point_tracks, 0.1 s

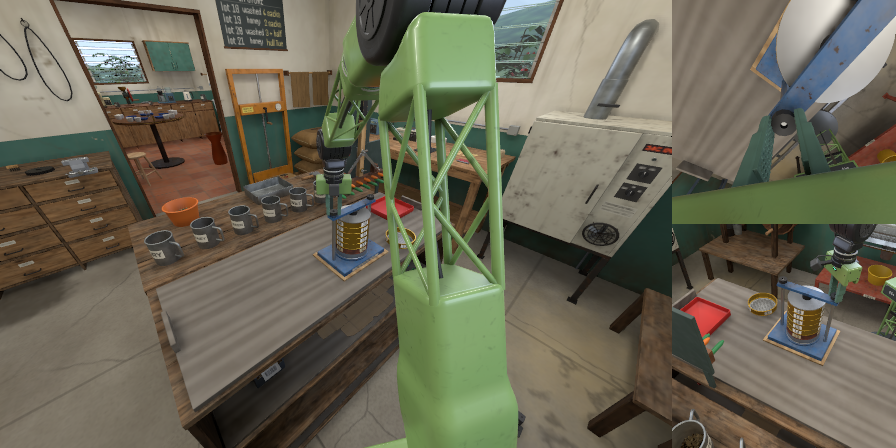R -8 -34 841, 0 84 55, 100 -2 4, 27. Base. Head -10 33. Camera 681, 0 -84 -54
0: (332.7, 181.3, 0.775)
1: (326.1, 213.4, 0.840)
2: (339.4, 213.1, 0.842)
base: (0.000, 0.000, 0.000)
head: (-0.176, 0.576)

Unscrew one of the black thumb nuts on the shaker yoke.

0: (332.7, 180.8, 0.774)
1: (329.9, 213.0, 0.839)
2: (335.6, 212.7, 0.840)
